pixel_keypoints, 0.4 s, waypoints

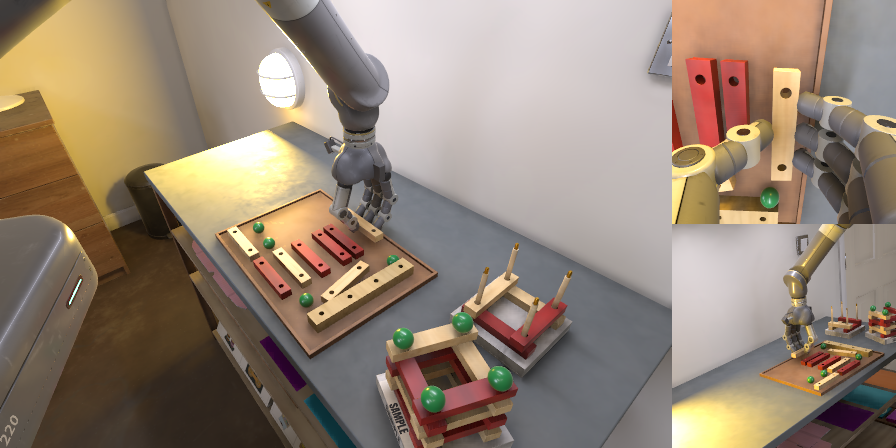R 54 -12 812, 6 80 60, 81 -39 44, 17, tips 0 -21 176, 30 19 178, 0 19 178, -30 19 178. Base. Camera 531, -6 -80 -60

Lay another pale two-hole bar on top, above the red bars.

R548394407540481415549475409t500511496i500493498m500494499r500493498 B500500500
